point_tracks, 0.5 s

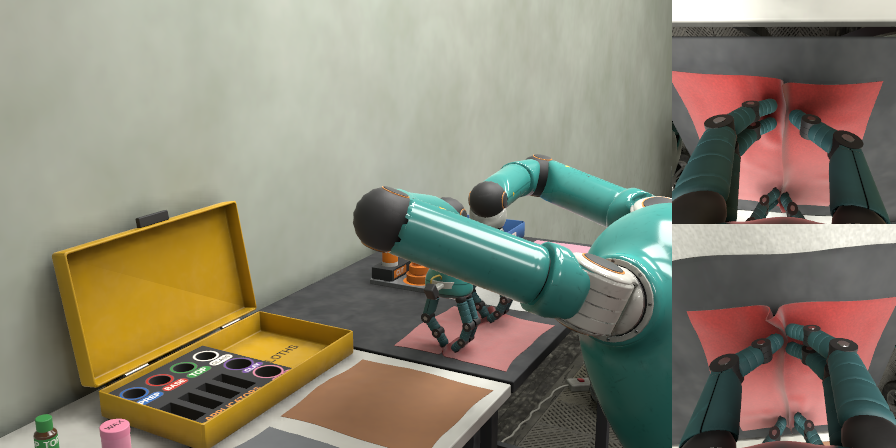R 309 180 1633, 5 97 22, 81 9 -57, 1, tips 0 -9 144, 12 10 146, -12 9 146. L 212 216 1498, 7 97 22, -81 -7 58, 13, tips 0 14 144, 12 -16 147, -12 -16 147. Base. Camera 597, -3 -97 -24
0: (487.5, 254.8, 1.606)
1: (483.4, 311.4, 1.639)
2: (493.2, 313.0, 1.627)
3: (0.000, -0.009, 0.144)
4: (0.012, 0.010, 0.146)
5: (-0.012, 0.009, 0.146)
10: (447.2, 277.3, 1.472)
11: (441.7, 338.1, 1.507)
12: (457.5, 340.9, 1.488)
13: (0.000, 0.014, 0.144)
14: (0.012, -0.016, 0.147)
15: (-0.012, -0.016, 0.147)
base: (0.000, 0.000, 0.000)

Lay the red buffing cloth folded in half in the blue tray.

0: (487.3, 254.9, 1.607)
1: (479.2, 310.9, 1.644)
2: (497.0, 313.7, 1.622)
3: (0.000, -0.020, 0.146)
4: (0.012, 0.015, 0.147)
5: (-0.012, 0.015, 0.147)
10: (447.2, 277.3, 1.472)
11: (439.9, 337.8, 1.509)
12: (459.2, 341.2, 1.486)
13: (0.000, 0.022, 0.147)
15: (-0.012, -0.015, 0.147)
